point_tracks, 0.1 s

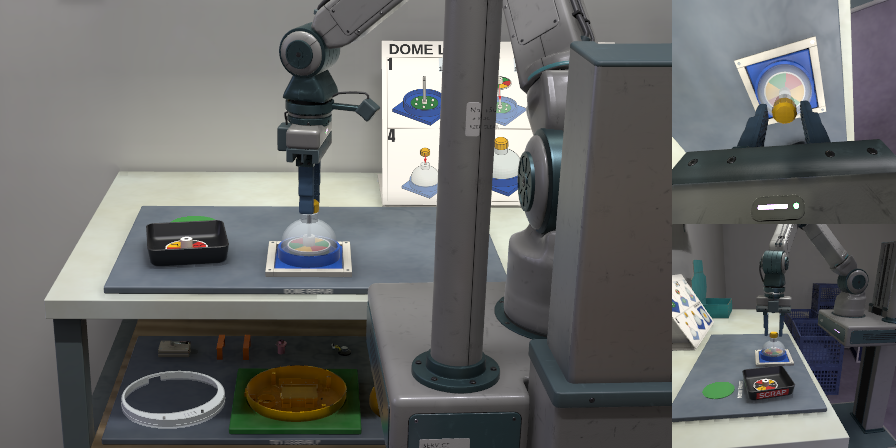R -39 -35 1648, -1 94 34, -16 33 -93, 38. Base. Camera 627, 1 -94 -33
0: (308.8, 120.2, 1.608)
1: (312.2, 193.6, 1.675)
2: (304.9, 205.7, 1.621)
base: (0.000, 0.000, 0.000)

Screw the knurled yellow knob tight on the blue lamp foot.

0: (308.7, 120.4, 1.607)
1: (303.0, 194.0, 1.673)
2: (314.3, 205.8, 1.622)
